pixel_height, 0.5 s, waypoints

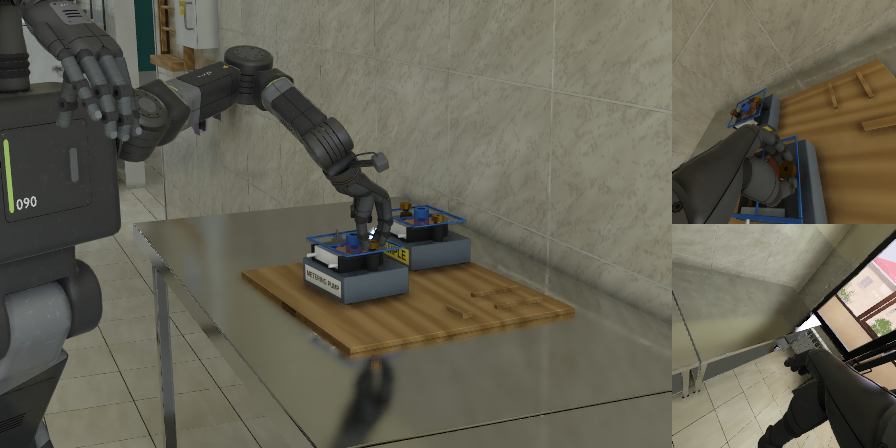R -273 165 1192, 0 100 0, 77 0 -64, 96, tips 15 -12 123, 21 106 124, 4 106 125, -13 107 122, -28 104 102. L 56 493 1909, -1 100 0, -64 0 -77, 21, tips 15 -30 124, 24 -65 125, 7 -66 125, -10 -40 66, -21 -39 60. Camera 616, 0 23 97, 100 2 0

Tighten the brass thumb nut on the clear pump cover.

R095121451500500499500 L371239123500598500481t502475491i499512496m499513495r500500495l501499495
